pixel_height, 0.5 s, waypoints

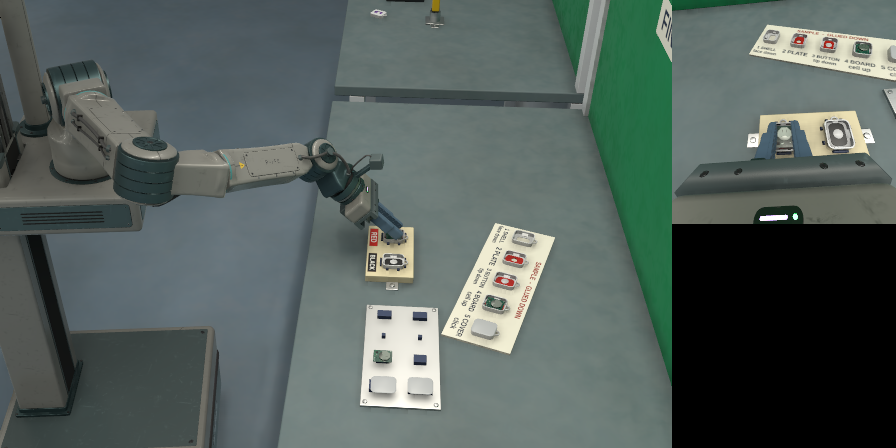R 115 1059 1409, 71 71 -3, -4 0 -100, 19. Camera 1101, 0 60 80, 100 0 0

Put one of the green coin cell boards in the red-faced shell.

R394228042500501500515
